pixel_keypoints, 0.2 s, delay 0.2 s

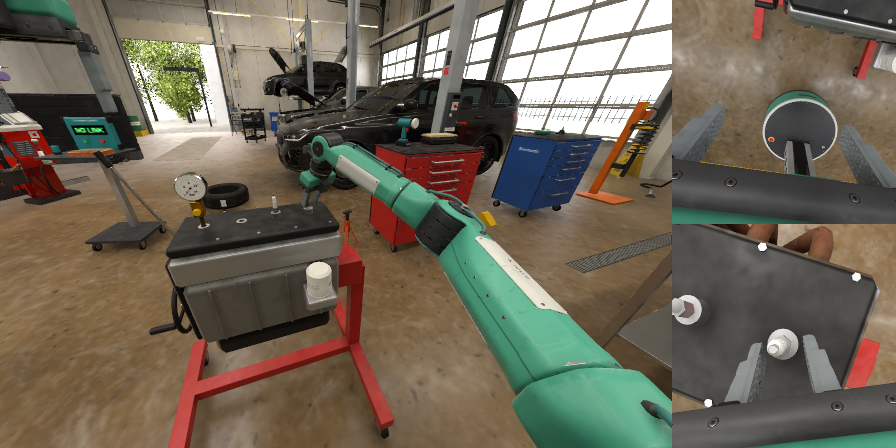R -89 -77 763, -32 66 68, 68 -34 65, 37. L -401 -172 320, 0 88 47, 95 -15 28, 110. Camera 336, 0 -88 -47

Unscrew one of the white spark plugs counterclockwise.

R466425476463465524479466472 L161150502276321501159320502
